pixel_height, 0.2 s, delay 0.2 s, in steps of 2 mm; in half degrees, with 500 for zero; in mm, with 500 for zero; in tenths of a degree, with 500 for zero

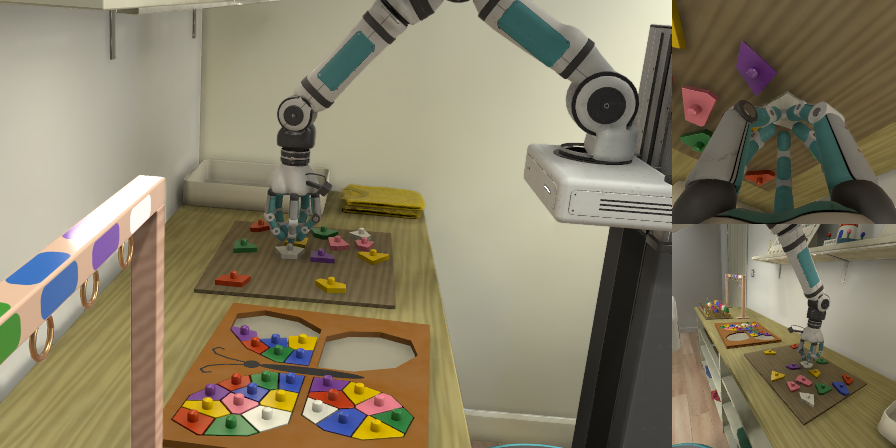R -59 497 1588, 0 100 0, -98 0 22, 22, tips 0 -19 146, 18 -6 147, 11 15 147, -11 15 147, -18 -6 147. Base. Camera 1313, 2 28 96, 100 -7 0

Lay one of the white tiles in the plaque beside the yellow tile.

R290236404500499500493t500504500i495502500m497496500r503496500l505502500 B500500500
